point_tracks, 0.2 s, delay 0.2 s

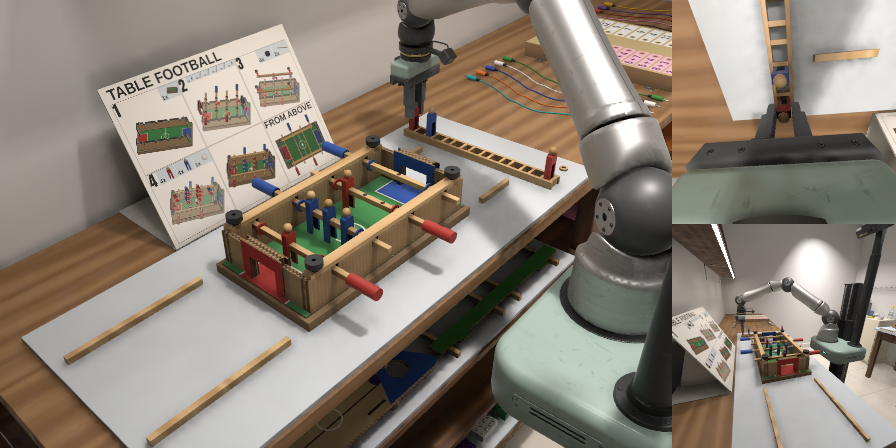R 170 -247 1488, 4 82 57, -69 44 -58, 22. Base. Camera 715, -4 -82 -57
0: (414.6, 56.0, 1.420)
1: (419.1, 105.8, 1.500)
2: (407.2, 112.4, 1.476)
base: (0.000, 0.000, 0.000)

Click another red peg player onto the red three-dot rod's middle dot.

0: (414.8, 51.2, 1.414)
1: (416.3, 103.2, 1.488)
2: (410.6, 106.3, 1.476)
